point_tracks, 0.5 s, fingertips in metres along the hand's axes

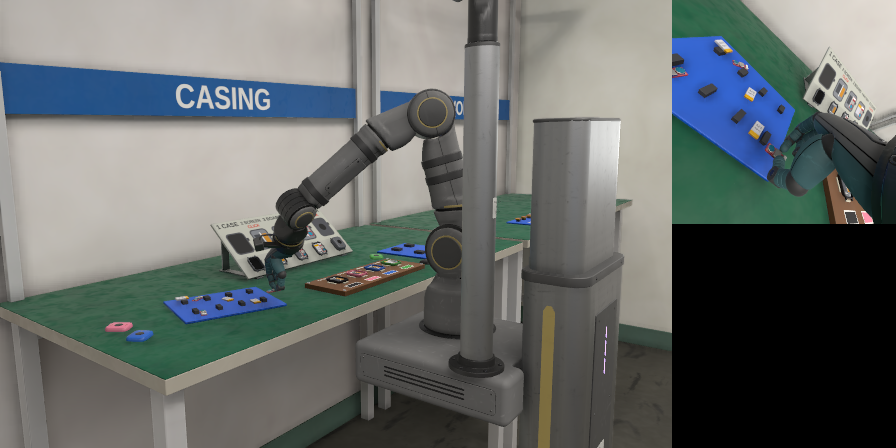R -129 143 1246, 2 99 15, -41 -13 90, 3, tips 15 27 90, 15 48 92, 6 36 58. Base. Camera 364, -2 -99 -15
0: (272.9, 234.7, 1.228)
1: (276.9, 290.9, 1.236)
2: (273.5, 288.4, 1.257)
3 thumb: (0.015, 0.027, 0.090)
4 index: (0.015, 0.048, 0.092)
5 middle: (0.006, 0.036, 0.058)
base: (0.000, 0.000, 0.000)

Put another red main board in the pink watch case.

0: (287.0, 214.7, 1.292)
1: (292.4, 267.7, 1.304)
2: (285.4, 266.8, 1.316)
3 thumb: (0.015, 0.029, 0.089)
4 index: (0.015, 0.046, 0.091)
5 middle: (0.006, 0.036, 0.057)
